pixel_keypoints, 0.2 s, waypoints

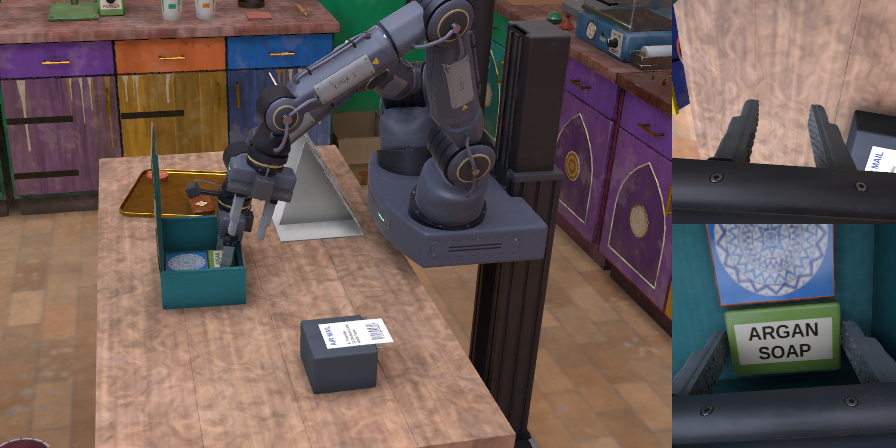R -238 74 1917, -22 89 39, -17 -43 89, 91. L -154 10 1587, -28 89 37, 94 17 29, 40. Base. Camera 923, 2 -90 -44

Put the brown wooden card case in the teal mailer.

R398465497389562495386522499 L428414500427511500394503500 B500500500
